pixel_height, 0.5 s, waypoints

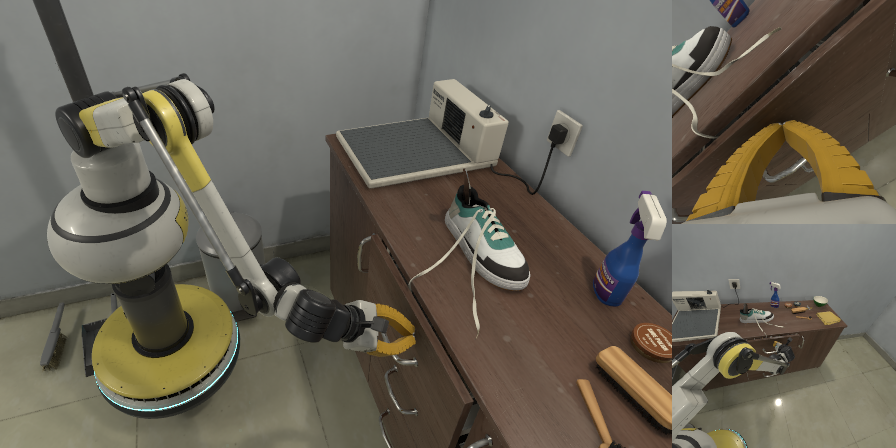R 162 785 565, 78 58 25, -1 41 -91, 0. Camera 936, 0 65 76, 100 -1 0

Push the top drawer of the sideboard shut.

R425330152500500500500
